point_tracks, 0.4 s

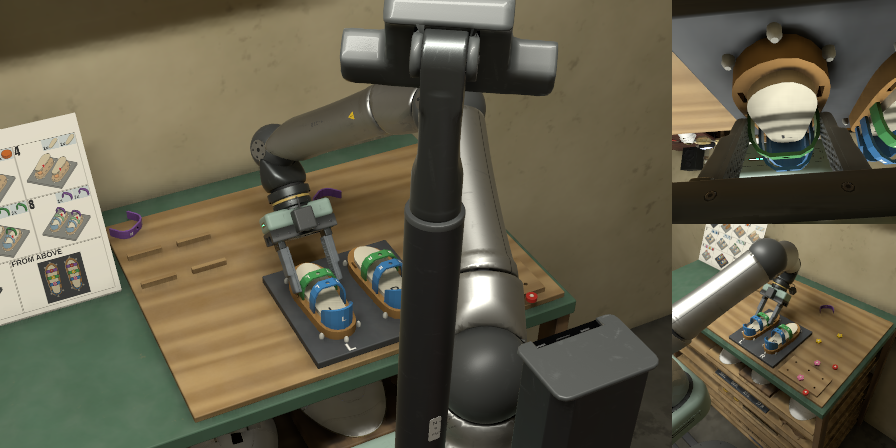R -32 89 1666, 30 95 -8, 90 -26 34, 60. Base. Camera 1141, -1 -80 -61
0: (292.5, 207.3, 1.676)
1: (292.1, 285.7, 1.653)
2: (337.8, 271.7, 1.680)
base: (0.000, 0.000, 0.000)

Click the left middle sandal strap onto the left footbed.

0: (292.7, 205.0, 1.671)
1: (295.0, 282.9, 1.652)
2: (335.0, 270.6, 1.675)
